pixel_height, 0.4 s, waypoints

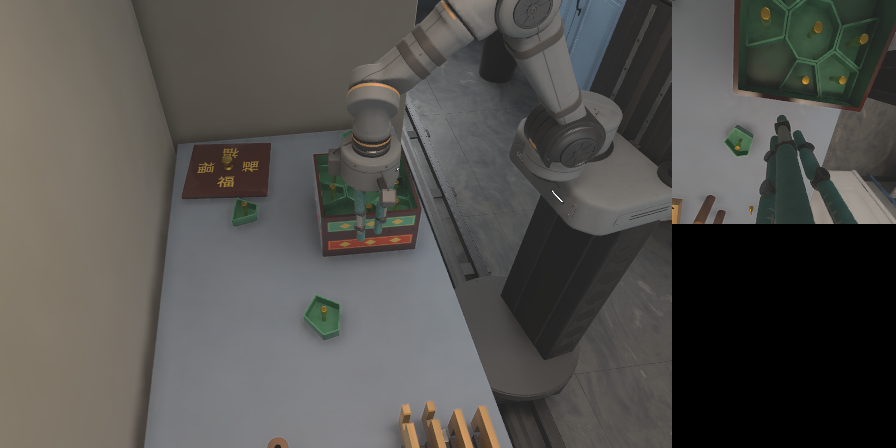R 59 717 672, 1 100 1, 52 -1 86, 28. Base. Camera 856, 0 73 69, 100 0 0

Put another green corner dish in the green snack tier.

R323300067499517501500 B500500500
